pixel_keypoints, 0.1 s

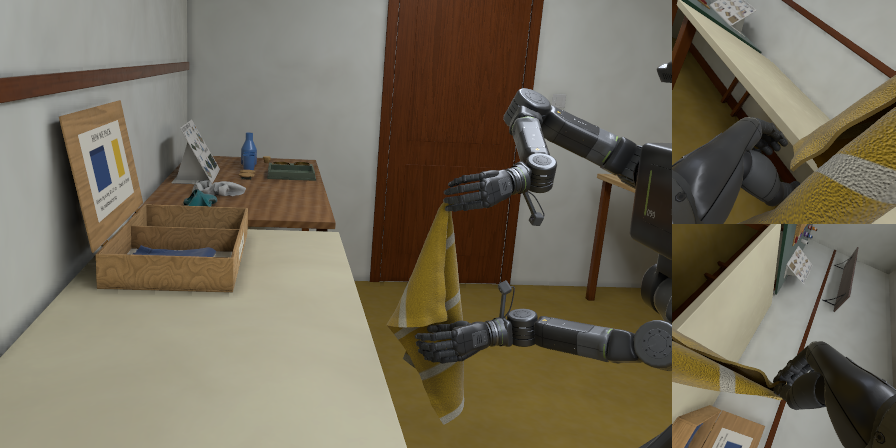R 258 -45 1516, -93 19 32, -29 20 -94, 0, tips 17 43 124, 23 53 127, 5 49 126, -13 47 122, -28 49 109. L 211 255 1575, -86 6 50, 48 -18 86, 56, tips 15 -11 124, 21 -82 125, 4 -82 125, -13 -83 122, -28 -85 109. Base. Camera 1447, 5 -97 -24

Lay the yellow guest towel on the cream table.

R667453500614466502613470498t504539475i496472487m500488493r500501500l500500500 L643663504597652500587666504t500500500i500500500m500500500r500500500 B500500500
